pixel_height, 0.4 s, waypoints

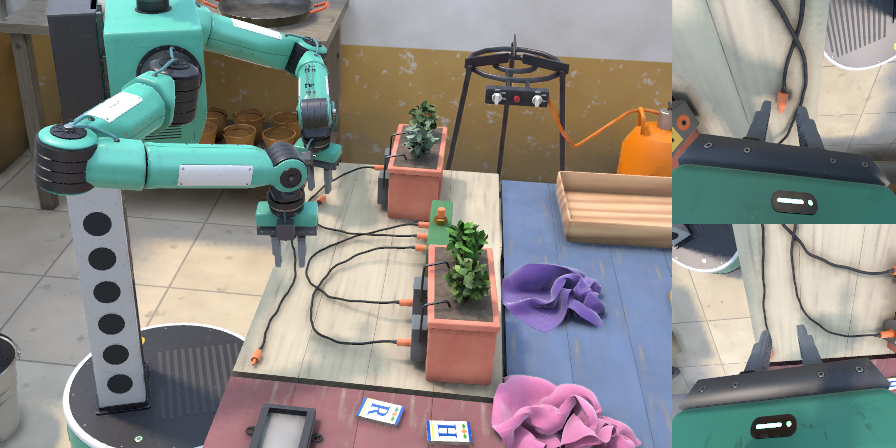R -81 906 1450, 3 99 10, 100 -3 -5, 34. L -32 1018 1973, 5 99 13, -92 0 39, 34. Base. Camera 1066, 0 50 87, 100 -1 0

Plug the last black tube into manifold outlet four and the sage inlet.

R255334051490526505500 L319185048
